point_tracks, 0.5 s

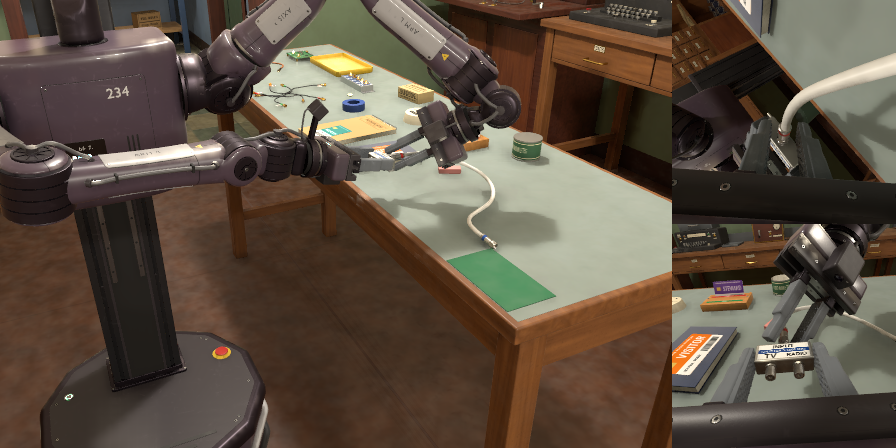R 74 -119 1141, 86 -4 52, 49 40 -78, 54. L 110 -124 1159, -84 38 38, 34 93 -17, 23. Camera 1312, -2 -88 -47
0: (318.4, 156.6, 1.079)
1: (364.9, 151.2, 1.169)
2: (386.6, 164.3, 1.112)
10: (453.3, 128.0, 1.113)
11: (398.3, 167.0, 1.155)
12: (389.9, 145.8, 1.163)

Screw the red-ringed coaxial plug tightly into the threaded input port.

0: (318.0, 156.1, 1.079)
1: (366.0, 151.5, 1.166)
2: (384.9, 162.8, 1.116)
10: (453.6, 129.4, 1.113)
11: (396.2, 162.6, 1.157)
12: (391.4, 149.8, 1.161)
